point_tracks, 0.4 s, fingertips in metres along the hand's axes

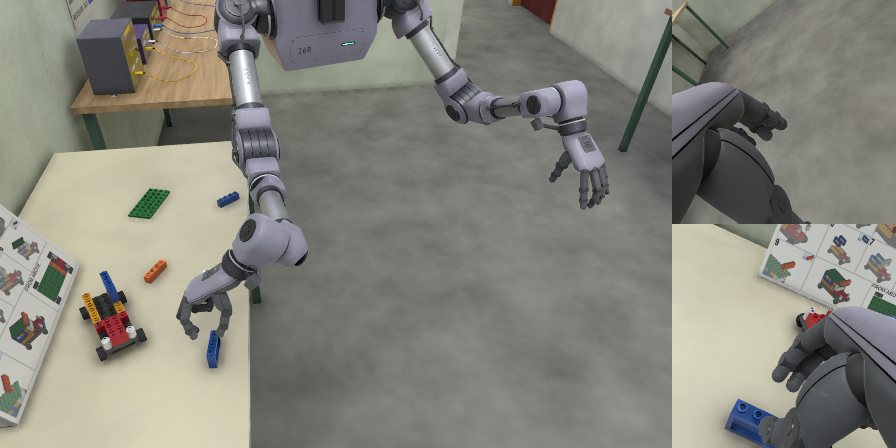R -249 206 984, -6 91 40, -100 -2 -9, 32, tips 15 23 124, 23 70 125, 5 70 125, -11 40 66, -27 38 59. L 569 -81 1241, 0 78 62, -39 -57 72, 96, tips 15 12 123, 26 -105 124, 5 -106 125, -16 -106 122, -40 -102 103. Base. Camera 846, 0 -78 -62
0: (203.1, 275.4, 0.936)
1: (219.6, 329.8, 0.986)
2: (192.2, 329.7, 0.981)
3 thumb: (0.015, 0.023, 0.124)
4 index: (0.023, 0.070, 0.125)
5 middle: (0.005, 0.070, 0.125)
6 ring: (-0.011, 0.040, 0.066)
7 little: (-0.027, 0.038, 0.059)
10: (583.4, 146.5, 1.166)
11: (552.1, 177.6, 1.282)
12: (586.4, 202.7, 1.199)
13 thumb: (0.015, 0.012, 0.123)
14 index: (0.026, -0.105, 0.124)
15 middle: (0.005, -0.106, 0.125)
16 ring: (-0.016, -0.106, 0.122)
17 little: (-0.040, -0.102, 0.103)
base: (0.000, 0.000, 0.000)

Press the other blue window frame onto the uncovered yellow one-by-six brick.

0: (205.5, 279.0, 0.939)
1: (221.9, 333.1, 0.989)
2: (194.4, 333.0, 0.984)
5 middle: (0.005, 0.071, 0.125)
10: (583.0, 146.6, 1.166)
11: (551.8, 177.6, 1.283)
12: (586.0, 202.7, 1.199)
